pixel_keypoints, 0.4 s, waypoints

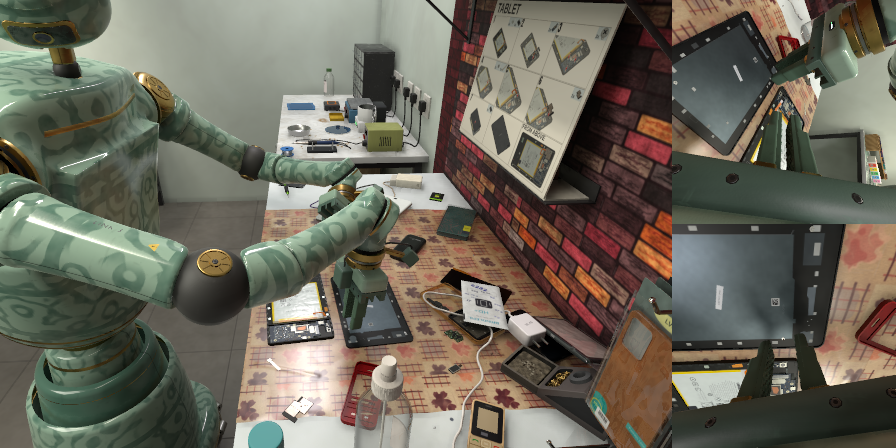R 30 172 770, -13 89 43, 37 45 -81, 24. L 10 54 865, -3 80 -59, -60 -49 -63, 7. Base. Camera 553, 1 -88 -48

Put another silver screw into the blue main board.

R526558504511630504520652504 L519456515511521529524527519 B500500500
